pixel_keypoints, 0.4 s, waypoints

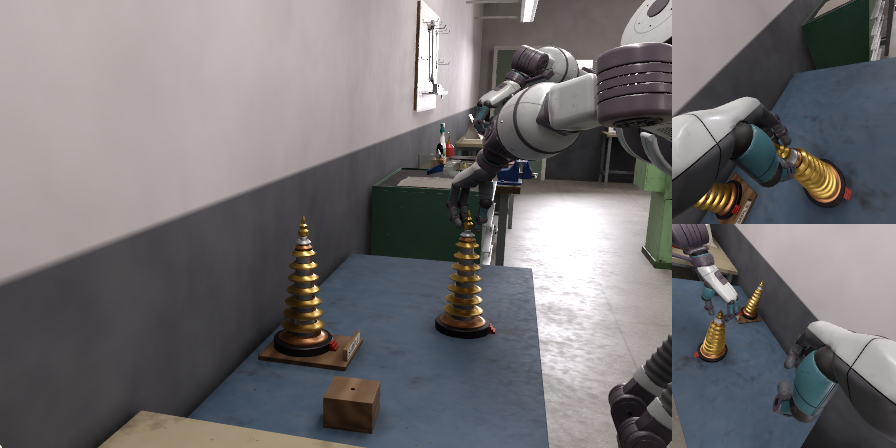R 460 -254 1832, -4 98 20, -95 2 -31, 13, tips 24 35 133, 26 81 136, 9 54 93. L 333 -3 1557, -2 97 23, 54 20 -81, 30, tips 21 -33 153, 34 -84 154, 9 -83 155. Base. Camera 603, 1 -98 -21

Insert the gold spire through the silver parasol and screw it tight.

R658309500660371501648371499t500499500i500500500m500500500 L637426502644499508621495495t500500500i500500500m500500500 B500500500
